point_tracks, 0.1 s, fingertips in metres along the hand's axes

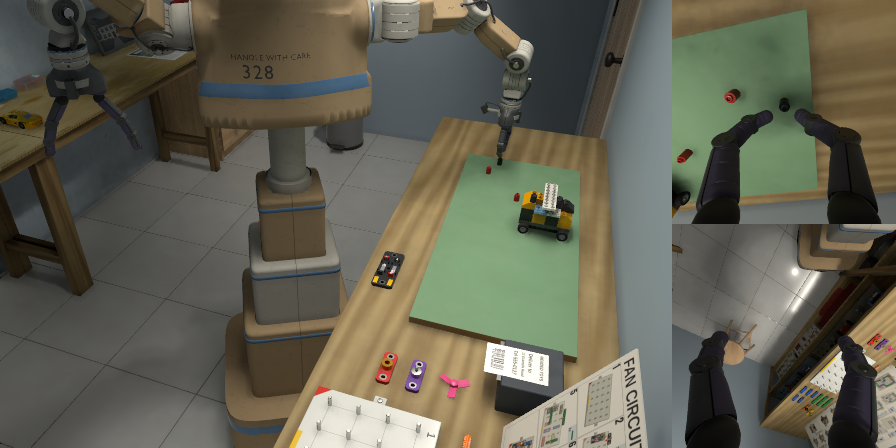R -433 -140 1008, 0 82 57, 99 -9 13, 126, tips 0 -74 146, 0 74 147. L 524 -233 1785, 0 82 57, 46 -50 73, 25, tips 0 21 146, 0 -21 147. Base. Camera 892, 0 -82 -57
0: (74.8, 79.5, 0.940)
1: (49.3, 147.5, 0.999)
2: (134.6, 141.7, 1.018)
3 thumb: (0.000, -0.074, 0.146)
4 index: (0.000, 0.074, 0.147)
10: (507.7, 113.9, 1.717)
11: (502.7, 146.5, 1.802)
12: (499.2, 152.2, 1.769)
13 thumb: (0.000, 0.021, 0.146)
14 index: (0.000, -0.021, 0.147)
base: (0.000, 0.000, 0.000)

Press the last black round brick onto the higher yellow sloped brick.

0: (74.9, 79.5, 0.940)
1: (49.4, 147.6, 0.999)
2: (134.8, 141.7, 1.018)
10: (507.8, 116.8, 1.723)
11: (502.8, 149.1, 1.808)
12: (499.3, 154.9, 1.775)
14 index: (0.000, -0.020, 0.146)
